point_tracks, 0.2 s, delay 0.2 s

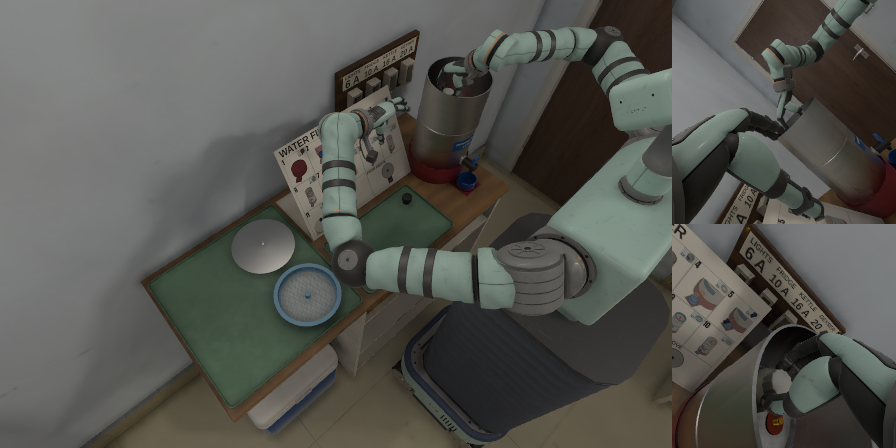R 307 -361 1144, 0 56 83, -56 -69 46, 31, tips 14 18 104, 18 61 105, 3 62 105. L 142 -244 1021, 41 12 90, -59 79 16, 81, tips 13 11 103, 18 -89 104, 4 -89 105. Base. Camera 1870, 0 -55 -83
0: (457.3, 52.7, 1.044)
1: (453.1, 96.9, 1.132)
2: (440.5, 86.9, 1.156)
3: (0.014, 0.018, 0.104)
4: (0.018, 0.061, 0.105)
5: (0.003, 0.062, 0.105)
10: (377.3, 105.1, 0.913)
11: (380.2, 140.4, 1.029)
12: (405.4, 106.5, 1.013)
13: (0.013, 0.011, 0.103)
14: (0.018, -0.089, 0.104)
15: (0.004, -0.089, 0.105)
base: (0.000, 0.000, 0.000)

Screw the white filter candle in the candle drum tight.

0: (457.4, 52.7, 1.045)
1: (455.0, 95.9, 1.135)
2: (438.0, 87.9, 1.154)
3: (0.013, 0.016, 0.104)
4: (0.018, 0.062, 0.105)
10: (377.3, 105.2, 0.913)
11: (380.2, 140.5, 1.030)
12: (405.4, 106.6, 1.014)
15: (0.003, -0.089, 0.106)
